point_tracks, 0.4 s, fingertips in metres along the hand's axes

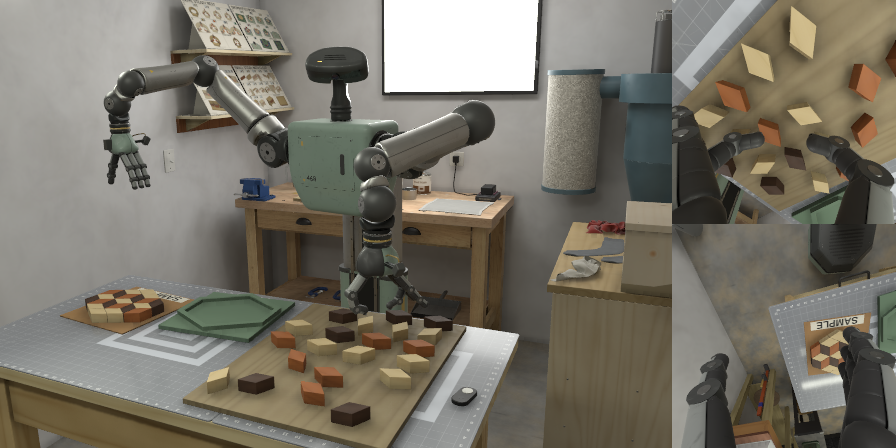R -640 -131 1866, 3 97 23, 81 12 -57, 126, tips 0 -75 145, 23 74 147, 0 74 147, -23 74 147. L 89 185 1300, 2 97 24, -93 11 -35, 43, tips 0 33 130, 23 -100 132, 0 -28 130, -23 -100 132. Base. Camera 1570, -2 -97 -23
0: (120.6, 140.7, 1.838)
1: (110.4, 178.4, 1.908)
2: (139.9, 182.1, 1.825)
3 thumb: (0.000, -0.075, 0.145)
4 index: (0.023, 0.074, 0.147)
5 middle: (0.000, 0.074, 0.147)
6 ring: (-0.023, 0.074, 0.147)
10: (376.6, 255.9, 1.271)
11: (363.4, 312.5, 1.289)
12: (390.4, 307.7, 1.311)
13 thumb: (0.000, 0.033, 0.130)
14 index: (0.023, -0.100, 0.132)
15 middle: (0.000, -0.028, 0.130)
16 ring: (-0.023, -0.100, 0.132)
base: (0.000, 0.000, 0.000)

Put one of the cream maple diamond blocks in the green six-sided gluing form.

0: (120.8, 140.5, 1.838)
1: (110.6, 178.2, 1.908)
2: (140.1, 182.0, 1.824)
10: (404.6, 282.2, 1.237)
11: (393.6, 340.9, 1.250)
12: (415.4, 334.0, 1.280)
13 thumb: (0.000, 0.031, 0.129)
14 index: (0.023, -0.097, 0.134)
15 middle: (0.000, -0.025, 0.129)
16 ring: (-0.023, -0.096, 0.135)
